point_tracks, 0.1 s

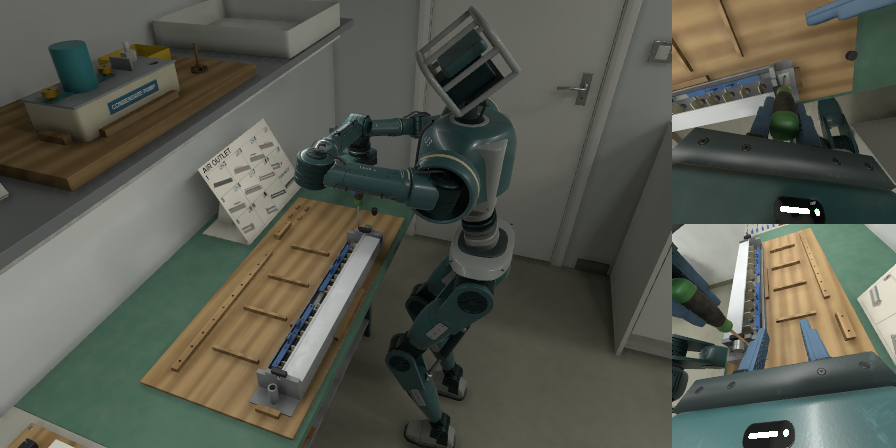R -12 -145 1608, -31 88 -36, -93 -19 32, 44. L 70 -110 1516, 2 82 57, 76 -38 53, 29. Base. Camera 1828, -3 -82 -58
0: (342.4, 148.4, 1.652)
1: (340.6, 180.2, 1.598)
2: (322.4, 177.0, 1.618)
10: (357.8, 152.0, 1.448)
11: (363.4, 184.5, 1.529)
12: (351.8, 190.0, 1.503)
base: (0.000, 0.000, 0.000)

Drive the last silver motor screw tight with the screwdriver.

0: (342.4, 148.6, 1.653)
1: (340.5, 180.4, 1.598)
2: (322.3, 177.2, 1.619)
10: (357.2, 152.0, 1.448)
11: (359.9, 186.1, 1.521)
12: (355.2, 188.4, 1.511)
